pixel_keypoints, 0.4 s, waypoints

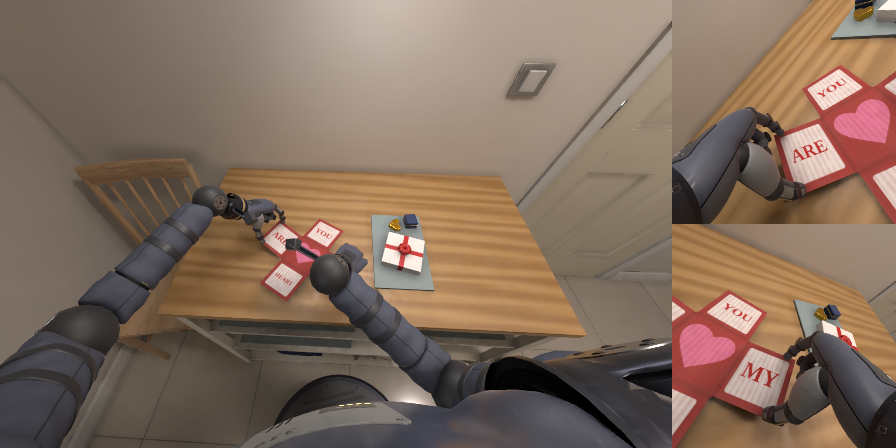R 10 123 665, -12 55 82, 55 -65 52, 51, tips 15 1 124, 16 90 125, 6 45 63, -10 42 56, -22 42 51. L -193 17 749, 12 68 73, -55 65 -52, 52, tips 15 -1 124, 16 -90 125, 7 -45 62, -10 -43 56, -22 -42 51. Base. Head -12 52. Camera 636, 0 -62 -78

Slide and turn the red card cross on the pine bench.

R510535500494583497511550503t500495501i499507501m500500506r500499505l501499504 L423463500427521497445494503t500505501i499493501m500501509r500502508l501501504 B500500500
